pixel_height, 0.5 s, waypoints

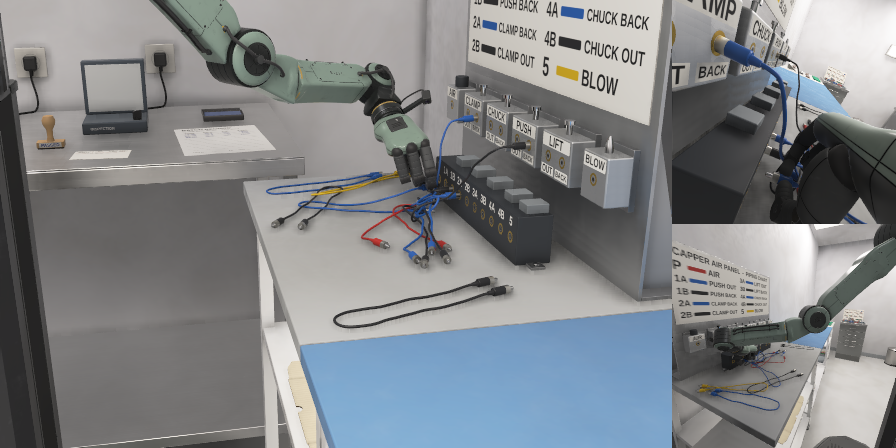R 174 446 1532, 29 94 -18, 11 -22 -97, 0, tips 21 42 129, 26 66 131, 8 55 75, -14 52 67. Base. Camera 477, 0 32 95, 100 1 0

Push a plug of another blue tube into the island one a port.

R427189033506503507500t502512494i501489494m500500500r500500500 B500500500
